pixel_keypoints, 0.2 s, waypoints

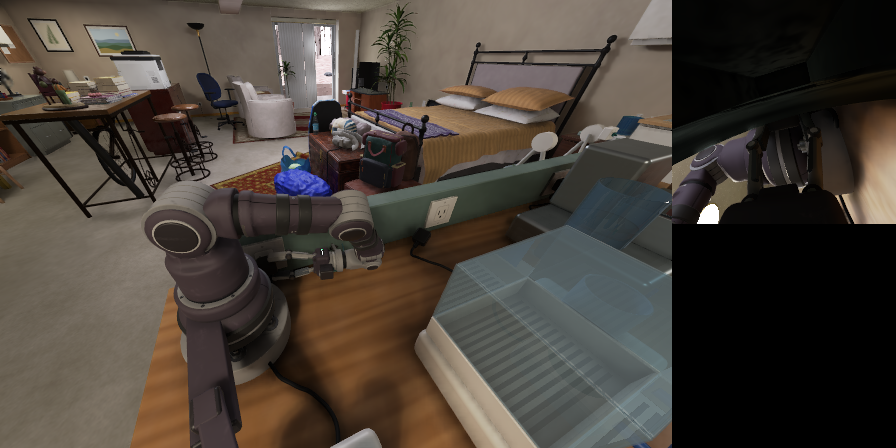R -115 84 446, -99 8 -12, 0 81 58, 39. Camera 401, 0 -80 -60

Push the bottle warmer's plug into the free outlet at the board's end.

R500552503440555530442567480
